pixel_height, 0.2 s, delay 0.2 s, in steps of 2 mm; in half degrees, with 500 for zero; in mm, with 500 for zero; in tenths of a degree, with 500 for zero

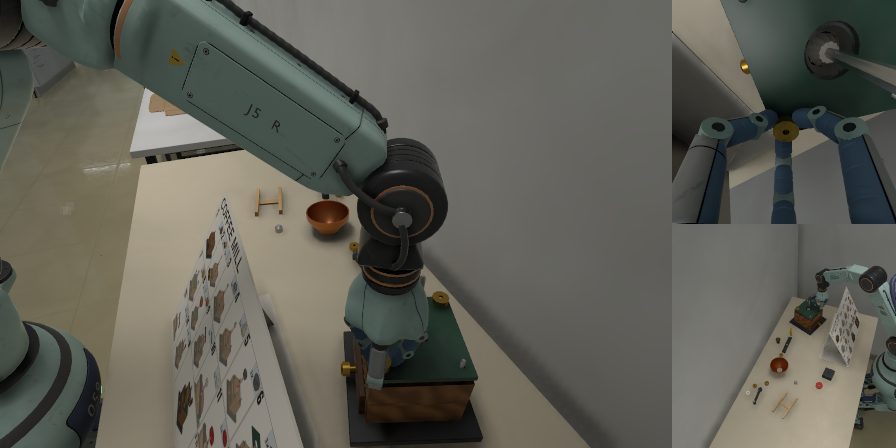R 54 400 262, -1 100 0, 71 0 -71, 19, tips 0 -16 146, 15 9 146, -16 9 146. Base. Camera 1303, 0 57 82, 100 1 0

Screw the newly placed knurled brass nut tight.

R381358452500604499485t500510495i488494494m514492493 B500500500
